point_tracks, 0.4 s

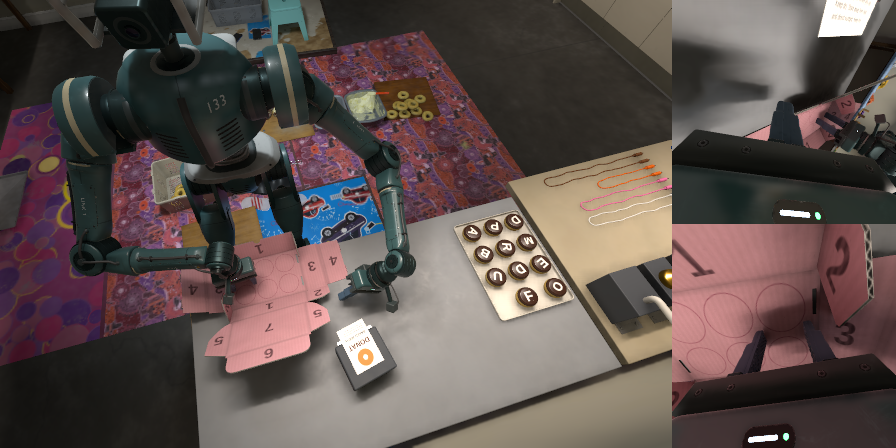R -278 180 970, 2 48 88, -94 31 -15, 53. L 21 204 917, -67 50 55, -70 -17 -69, 0. Base. Camera 946, -2 -48 -88
0: (230.3, 268.6, 0.865)
1: (254.3, 278.7, 0.976)
2: (230.6, 286.9, 0.965)
10: (373.2, 277.4, 0.851)
11: (339.9, 294.7, 0.911)
12: (344.7, 294.9, 0.924)
base: (0.000, 0.000, 0.000)

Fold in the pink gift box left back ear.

0: (231.8, 270.5, 0.878)
1: (255.5, 279.9, 0.989)
2: (231.6, 288.1, 0.978)
10: (351.9, 280.7, 0.865)
11: (321.3, 297.8, 0.926)
12: (326.5, 297.8, 0.940)
